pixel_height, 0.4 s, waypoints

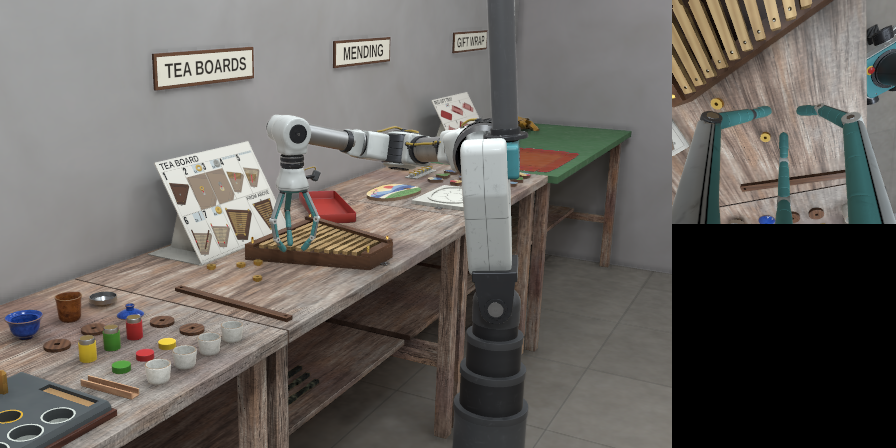R -107 598 2001, 0 100 0, 25 0 -97, 45, tips 0 -29 200, 25 14 200, -25 14 200. Base. Camera 687, 0 26 97, 100 -1 0

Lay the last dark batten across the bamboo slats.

R264255089501490499483t500509498i490494497m511494497
